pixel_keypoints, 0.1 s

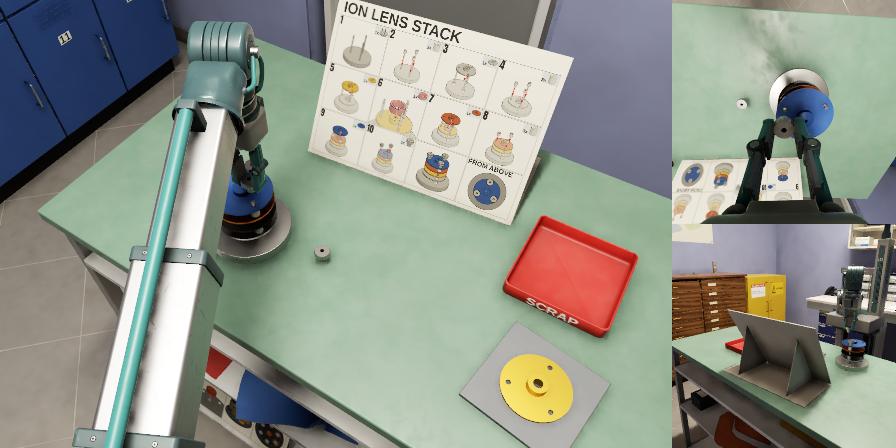R -135 -74 911, 3 62 78, -88 -36 31, 25. Camera 845, -3 -62 -78

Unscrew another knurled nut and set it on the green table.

R414314477428412482421402478
